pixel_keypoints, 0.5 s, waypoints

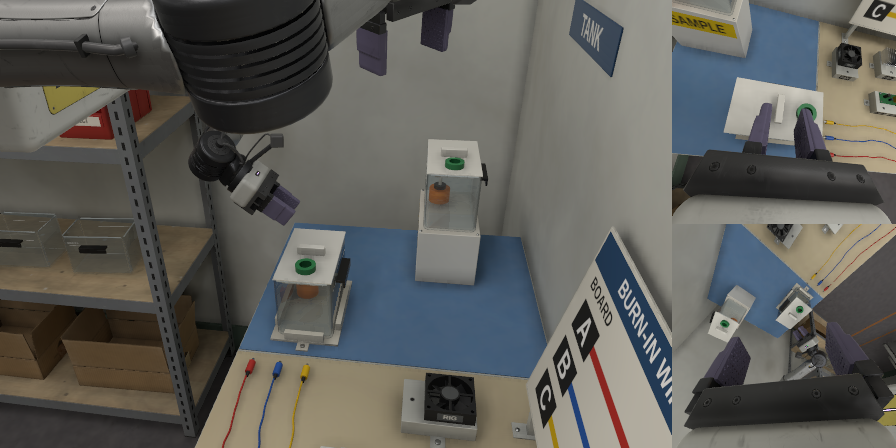R 83 -212 667, 3 77 63, -77 42 -48, 94. L -93 -27 1059, 80 57 19, -16 50 -85, 30. Camera 750, -2 -86 -51

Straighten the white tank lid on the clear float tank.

R572108500 L387409494436473494442455494
